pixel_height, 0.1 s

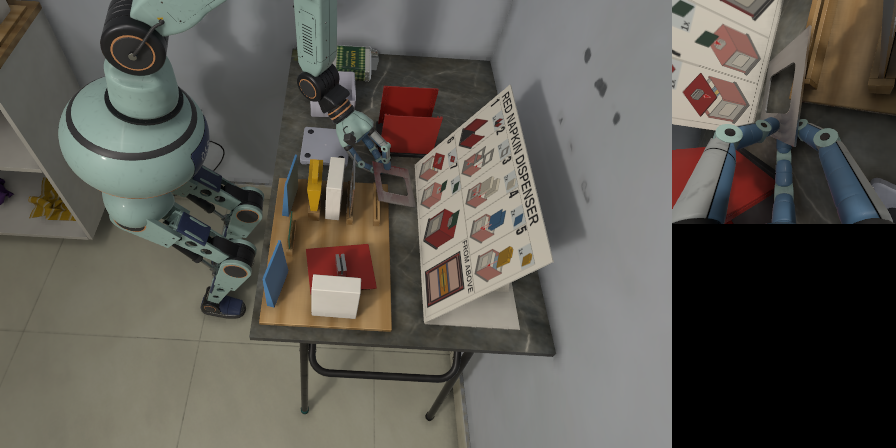R 148 878 784, 63 63 -46, -59 77 26, 5, tips 0 -15 146, 6 3 147, -9 5 147. Base. Camera 901, 4 82 57, 100 -4 0

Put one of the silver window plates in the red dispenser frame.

R381166023500500500495t500511495i488493491m514492491 B500500500
